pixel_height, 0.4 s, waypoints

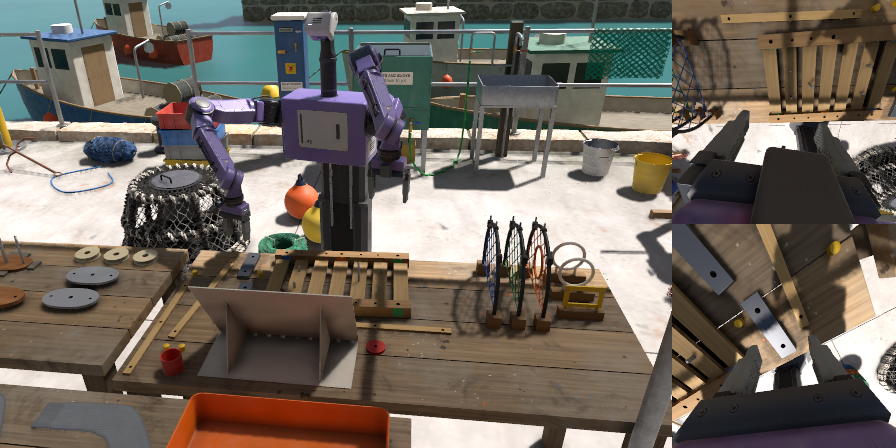R -367 901 1663, 0 100 1, -87 -1 48, 66. L 143 686 1492, 0 100 0, -94 0 34, 94. Base. Camera 1033, -1 46 89, 100 2 0

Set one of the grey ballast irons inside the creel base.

R247254051499457499500 L388195347
